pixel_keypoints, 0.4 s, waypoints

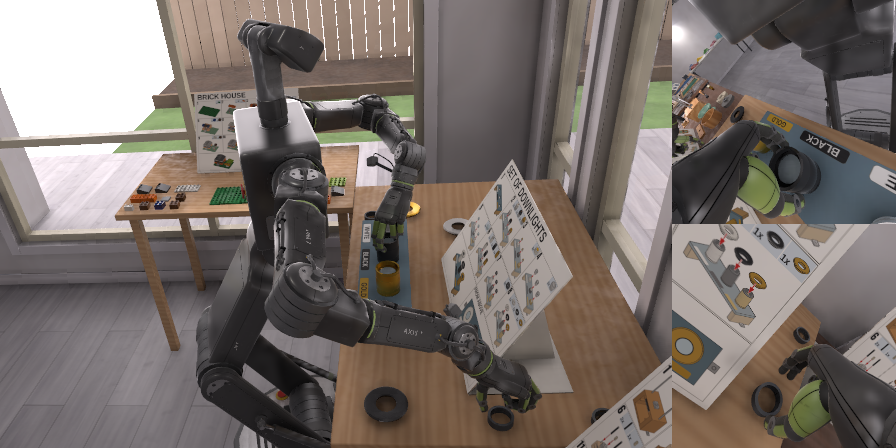R 321 345 1080, 8 85 52, 100 -8 -2, 58, tips 15 10 124, 24 83 125, 6 83 125, -10 40 66, -21 39 60. L 135 39 1467, 9 84 54, 54 -50 68, 63, tips 15 -8 125, 24 -85 126, 7 -85 125, -10 -40 62, -22 -40 58. Base. Camera 1752, -8 -85 -52

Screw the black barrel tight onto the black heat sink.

R671699500644769500688765500t500500500i500500500m500501500r500500500l500500500 L550462500547510502555532498t500495500i500504500m500505500r500500504l501501503 B500500500
